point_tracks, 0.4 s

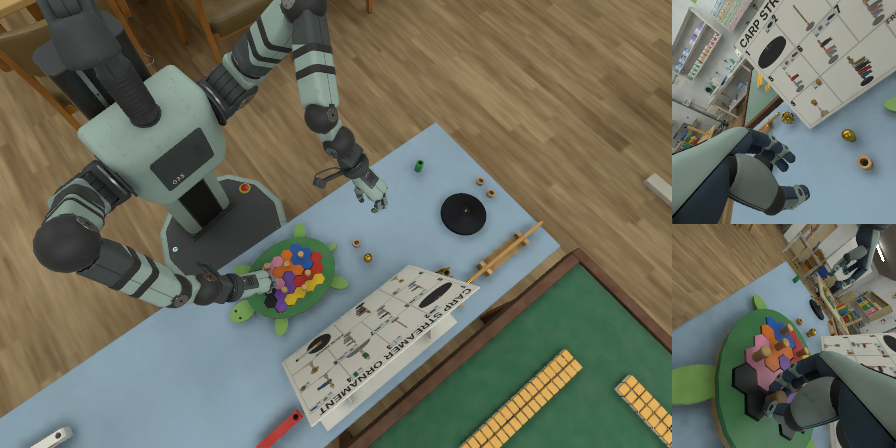R -189 162 1051, 5 39 92, 92 -37 10, 9, tips 13 28 105, 20 49 105, 5 51 105, -9 37 47. L 81 -51 1013, 0 37 93, -84 -51 21, 26, tips 13 -20 105, 20 -59 105, 6 -59 105, -8 -33 55. Base. Camera 1797, 0 -37 -93
0: (250.4, 272.7, 0.941)
1: (256.4, 287.9, 1.049)
2: (267.1, 283.5, 1.052)
3: (0.013, 0.028, 0.105)
4: (0.020, 0.049, 0.105)
5: (0.005, 0.051, 0.105)
6: (-0.009, 0.037, 0.047)
10: (371.4, 179.7, 0.901)
11: (359.7, 197.8, 1.018)
12: (375.6, 207.0, 1.008)
13: (0.013, -0.020, 0.105)
14: (0.020, -0.059, 0.105)
15: (0.006, -0.059, 0.105)
16: (-0.008, -0.033, 0.055)
base: (0.000, 0.000, 0.000)

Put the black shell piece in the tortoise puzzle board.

0: (250.4, 272.7, 0.941)
1: (254.6, 288.6, 1.049)
2: (268.9, 282.7, 1.053)
3: (0.013, 0.023, 0.105)
4: (0.020, 0.054, 0.105)
5: (0.005, 0.055, 0.105)
6: (-0.008, 0.034, 0.053)
10: (371.4, 179.6, 0.901)
11: (359.7, 197.7, 1.018)
12: (375.6, 206.9, 1.008)
14: (0.020, -0.058, 0.105)
15: (0.006, -0.058, 0.105)
